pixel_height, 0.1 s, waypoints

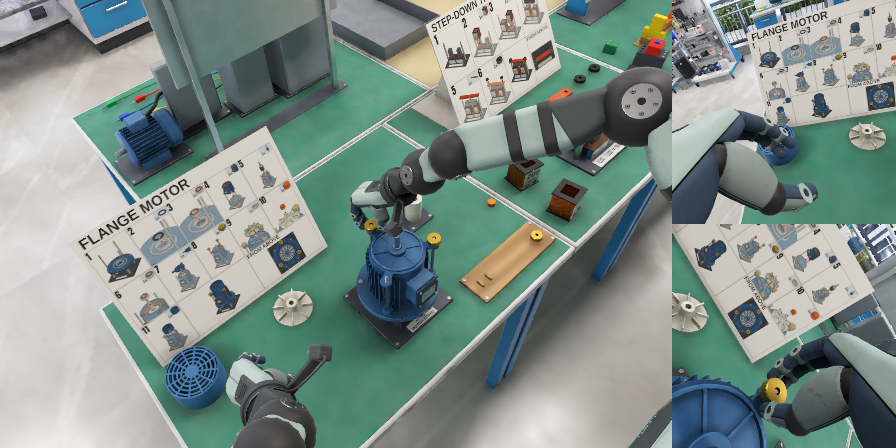R -7 720 589, 0 100 0, -81 0 59, 17, tips 9 22 104, 20 51 105, 5 52 106, -9 35 49. L -155 673 293, 21 86 47, 91 0 -41, 38, tips 13 -14 104, 20 -65 106, 5 -65 106, -8 -34 56. Base. Camera 902, -7 77 64, 100 10 0

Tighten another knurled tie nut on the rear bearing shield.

R369223184500488500501t500499500i500501500m500501500r500499500 L273371228500500500499t499501500i499499500m500500500r500500500 B500500500
